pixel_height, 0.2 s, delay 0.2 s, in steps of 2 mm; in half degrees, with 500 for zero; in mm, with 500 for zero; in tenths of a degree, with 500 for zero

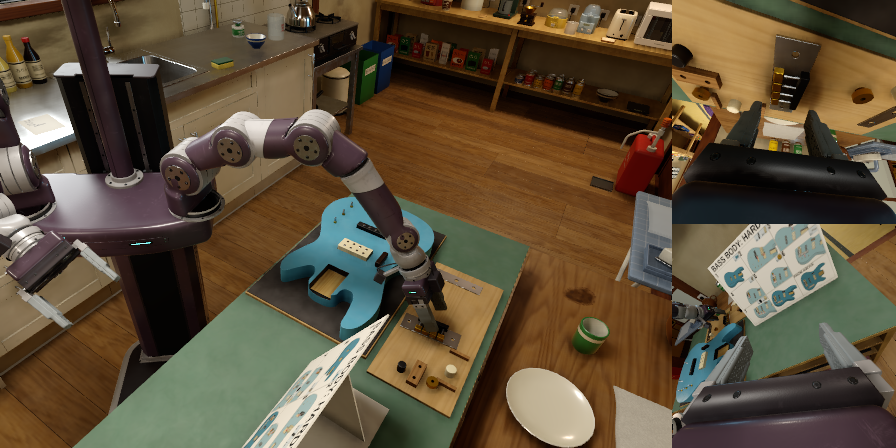R -393 595 520, 79 49 -37, -58 37 -73, 94. L 277 770 664, 46 86 -23, 45 0 89, 61. Base. Camera 1684, 4 61 79, 100 -6 0

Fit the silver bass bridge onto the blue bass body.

R088297545500500500500 L432321444 B500500500
